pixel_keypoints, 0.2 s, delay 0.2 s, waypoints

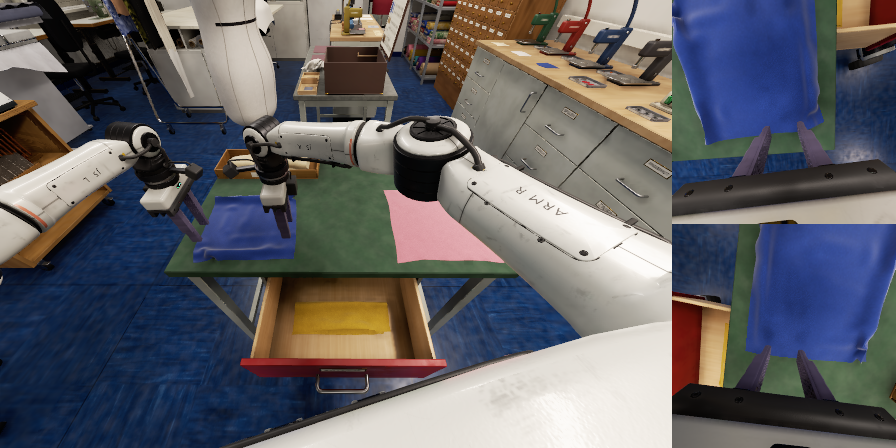R -136 5 618, 0 66 75, -5 -75 66, 48. L -373 14 612, 0 65 76, 6 76 -65, 48. Base. Head -14 49. Camera 1292, 0 -66 -75

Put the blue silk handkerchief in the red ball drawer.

R444462535451523532452495529 L345468531 B501500500 E498496
